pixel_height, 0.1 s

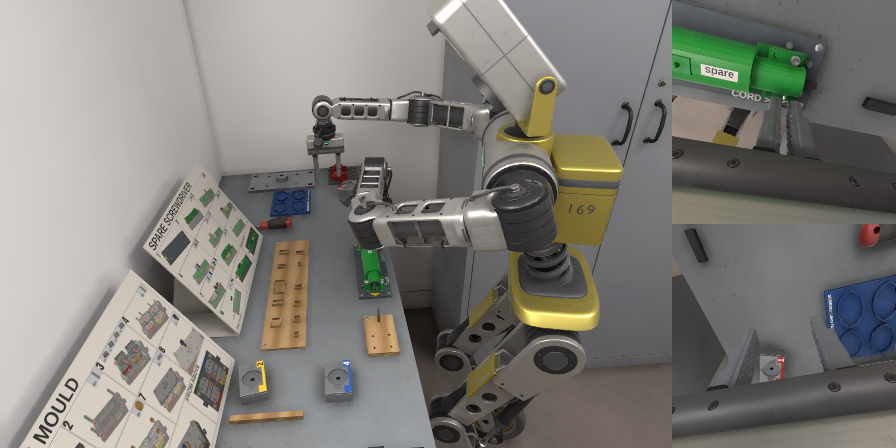R -66 606 1298, 0 100 0, -100 0 -3, 54. L 67 706 1073, 0 100 0, -4 0 100, 8. Base. Camera 758, -4 52 85, 100 7 0

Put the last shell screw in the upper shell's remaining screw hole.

L375237044500500500499 B500500500
